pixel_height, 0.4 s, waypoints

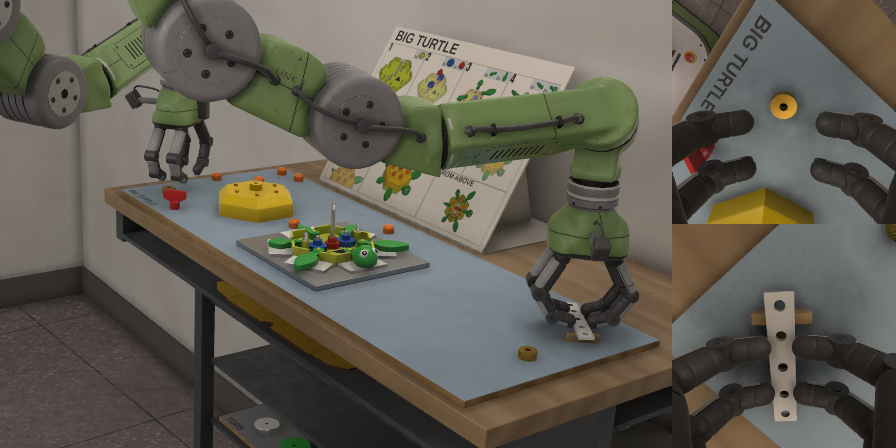R 314 505 1190, 1 100 0, -100 1 3, 13, tips 18 -15 130, 18 13 130, -18 14 130, -18 -15 131. L -228 487 1666, 1 100 0, 30 0 95, 39, tips 18 28 131, 18 -27 131, -18 -27 131, -18 27 130. Base. Camera 522, 2 31 95, 100 -5 0

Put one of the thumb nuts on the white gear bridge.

R555297042500481500487t500505497i500490494m500490495r500511494 L179178036500500500501t500501500i500500500m500500499r500500500 B500500500
